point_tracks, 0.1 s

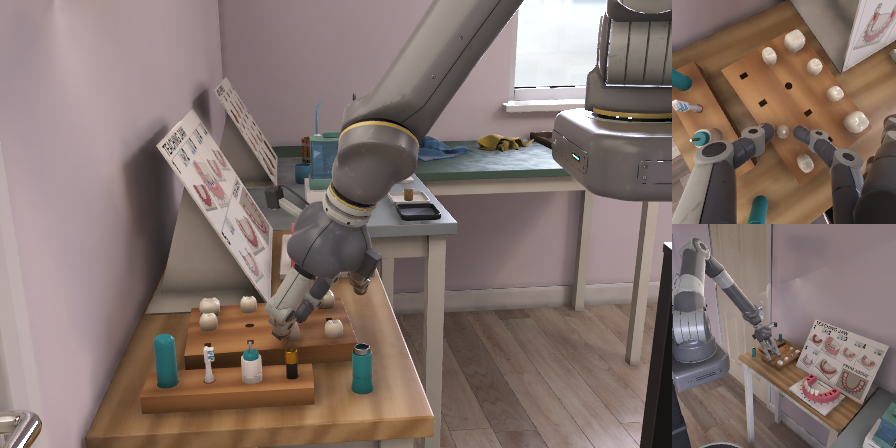R -55 121 913, -37 77 52, 50 -30 81, 24, tips 0 -25 176, 30 125 157, 0 23 178, -30 124 157. Base. Camera 435, -2 -96 -28
0: (326.8, 246.2, 0.851)
1: (284.2, 321.8, 0.895)
2: (302.6, 308.0, 0.931)
3: (0.000, -0.025, 0.176)
4: (0.030, 0.125, 0.157)
5: (0.000, 0.023, 0.178)
6: (-0.030, 0.124, 0.157)
base: (0.000, 0.000, 0.000)

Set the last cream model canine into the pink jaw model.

0: (326.8, 251.6, 0.853)
1: (284.3, 326.9, 0.897)
2: (302.7, 313.0, 0.933)
3: (0.000, -0.024, 0.176)
6: (-0.030, 0.125, 0.157)
